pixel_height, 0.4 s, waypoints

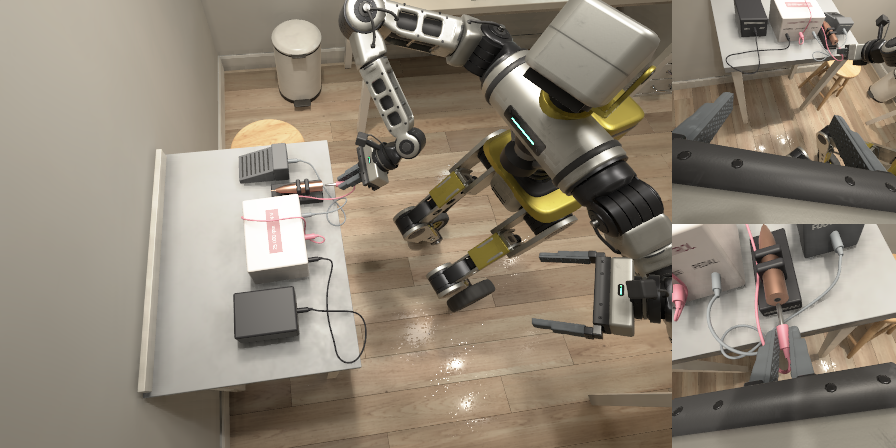R 46 853 517, -71 70 -9, -12 0 99, 13. L 376 624 171, -75 61 26, 31 -2 95, 110. Base. Camera 903, 3 91 42, 100 -3 0

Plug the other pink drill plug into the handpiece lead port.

R341181050500500499487 L543288279 B500500500
